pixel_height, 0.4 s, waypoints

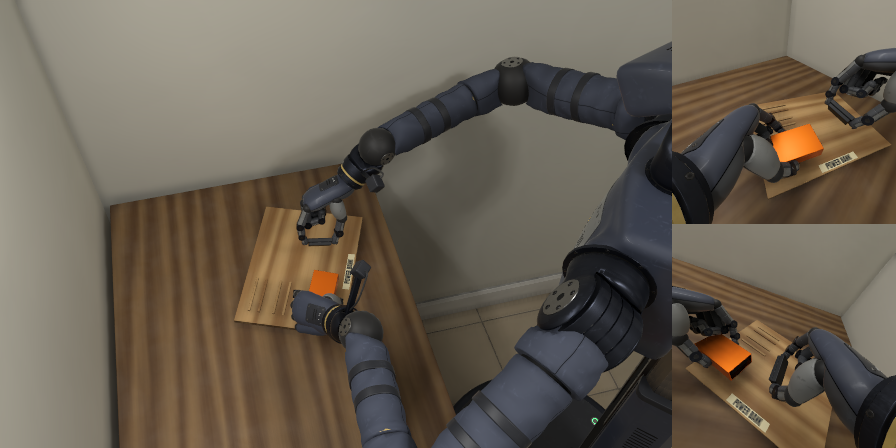R -46 1098 842, -6 93 -35, -99 -10 -9, 28, tips 15 17 124, 15 76 125, 6 45 63, -10 43 56, -22 42 51. L -46 1131 724, 13 76 64, 98 1 -21, 29, tips 15 -16 124, 15 -74 125, 6 -45 63, -10 -42 56, -22 -42 51. Base. Camera 1192, -1 78 63, 100 1 0

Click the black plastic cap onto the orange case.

R328248086479520488485t502523495i503477495m500500500r500500500l500500500 L319296061500500500485t502477495i503522495m500500500r500500500l500500500 B500500500
